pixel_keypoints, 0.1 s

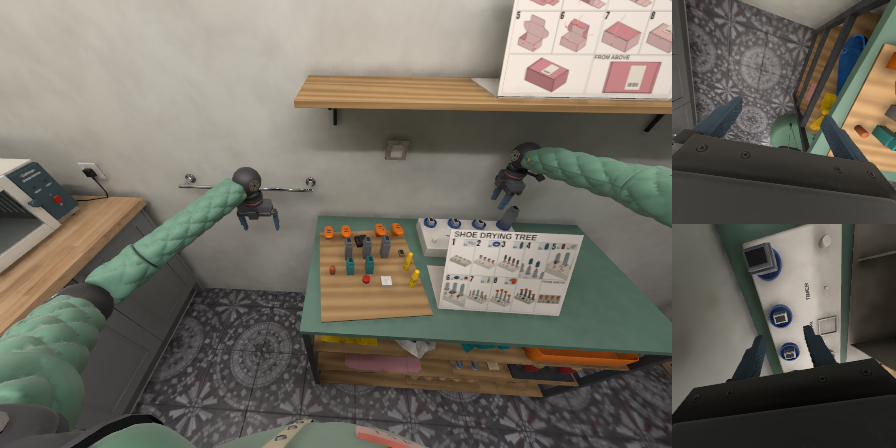R 670 -92 962, 0 72 69, -5 69 -72, 53. L -286 10 893, 0 72 70, 100 0 0, 110. Base. Camera 1638, 0 -71 -70

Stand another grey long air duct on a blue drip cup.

R662431492645460493652478492 L418466501 B500500500
